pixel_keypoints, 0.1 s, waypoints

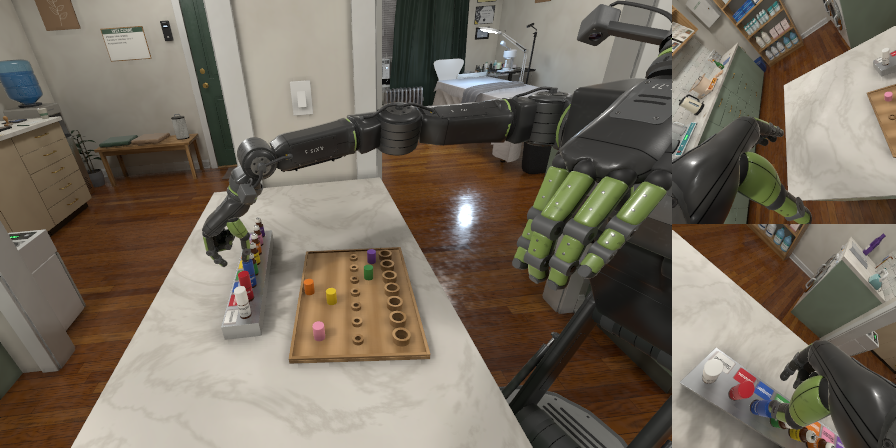R -216 73 736, 17 86 48, -97 22 -4, 17, tips 15 24 125, 15 70 125, 6 44 74, -10 40 66, -21 39 60. L 217 16 313, 7 88 48, 91 -25 33, 96, tips 15 12 123, 21 -106 124, 4 -106 125, -13 -107 122, -28 -104 102. Base. Camera 511, -6 -88 -48

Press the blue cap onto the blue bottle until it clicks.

R378472496406543497386550497t499500500i500500500m500500500r500499499l500500500 L779317501778500501691552501 B500500500
